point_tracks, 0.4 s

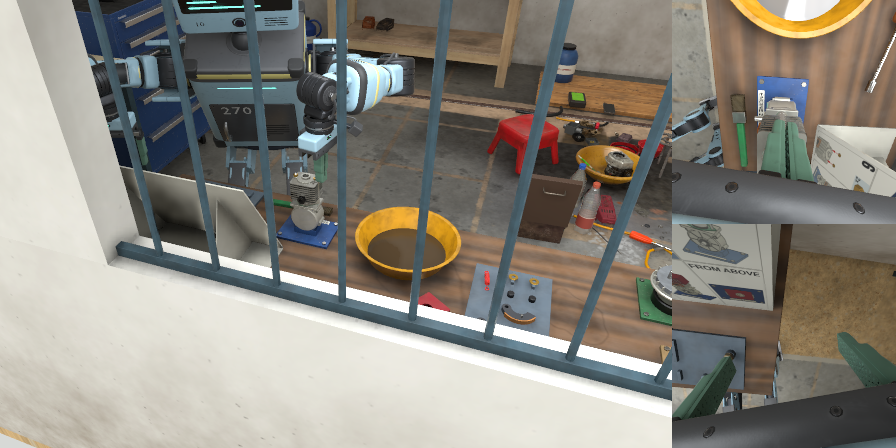R -544 -163 1362, 0 79 61, -100 0 0, 110. L -35 -113 1270, 2 81 59, -49 52 -70, 1. Base. Camera 846, -1 -80 -60
0: (107.1, 114.9, 1.289)
1: (145.2, 158.4, 1.362)
2: (93.7, 158.5, 1.362)
10: (318.6, 128.3, 1.200)
11: (318.0, 177.0, 1.263)
12: (322.6, 172.9, 1.278)
base: (0.000, 0.000, 0.000)

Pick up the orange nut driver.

0: (106.5, 114.8, 1.290)
1: (144.7, 158.2, 1.363)
2: (93.2, 158.4, 1.363)
10: (316.2, 127.7, 1.202)
11: (313.6, 177.5, 1.261)
12: (321.5, 170.6, 1.286)
base: (0.000, -0.001, -0.001)
